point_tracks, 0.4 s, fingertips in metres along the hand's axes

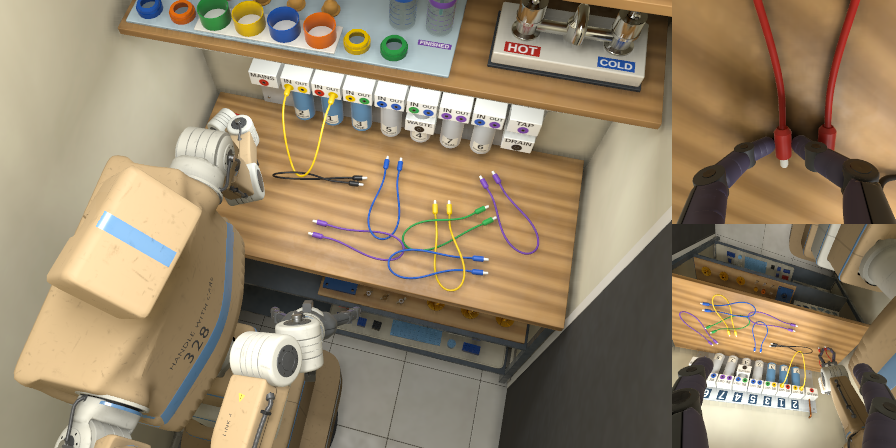R -38 159 1131, 6 -6 100, -100 1 6, 126, tips 0 -74 146, 0 74 147. L -276 -143 1868, 10 52 85, 94 -34 10, 15, tips 0 15 146, 0 -16 147. Base. Camera 1622, -6 -43 -90
0: (307.0, 325.9, 1.012)
1: (354.5, 311.0, 1.127)
2: (274.1, 310.9, 1.136)
3 thumb: (0.000, -0.074, 0.146)
4 index: (0.000, 0.074, 0.147)
10: (233.2, 150.2, 1.766)
11: (248.1, 173.2, 1.870)
12: (237.1, 177.0, 1.867)
13 thumb: (0.000, 0.015, 0.146)
14 index: (0.000, -0.016, 0.147)
base: (0.000, 0.000, 0.000)

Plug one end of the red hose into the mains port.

0: (307.0, 326.0, 1.012)
1: (354.5, 311.1, 1.127)
2: (274.1, 311.0, 1.136)
10: (233.3, 150.6, 1.767)
11: (246.0, 174.3, 1.870)
12: (239.6, 176.5, 1.868)
13 thumb: (0.000, 0.001, 0.140)
14 index: (0.000, 0.005, 0.137)
